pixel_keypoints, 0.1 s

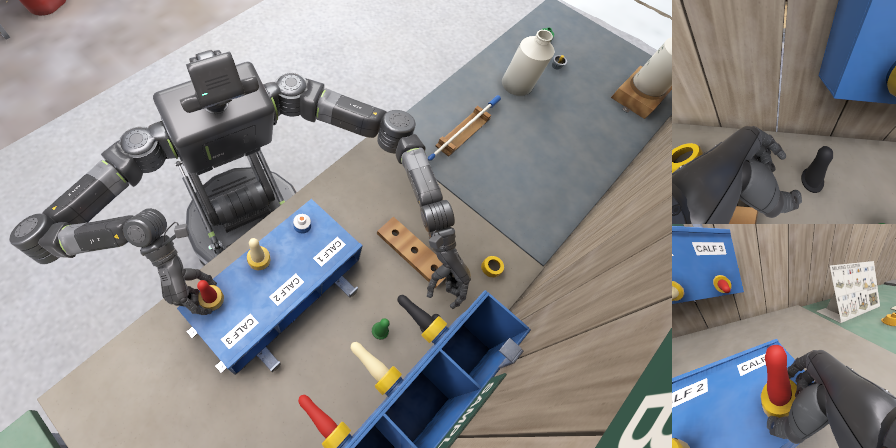R -306 176 1041, 57 40 72, -6 89 -45, 33, tips 14 14 124, 16 80 125, 7 44 64, -10 42 57, -22 41 52. L 278 195 1128, -33 86 40, -89 -42 16, 31, tips 15 -15 125, 15 -78 125, 7 -44 74, -10 -40 66, -21 -39 60. Base. Camera 1150, 4 -45 -89

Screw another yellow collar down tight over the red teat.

R333577506376595497371618504t503526495i502473494m500501499r499501499l500501499 L625553500595602501615617499t500501500i500500500m500500500r500500500l501501499 B500500500
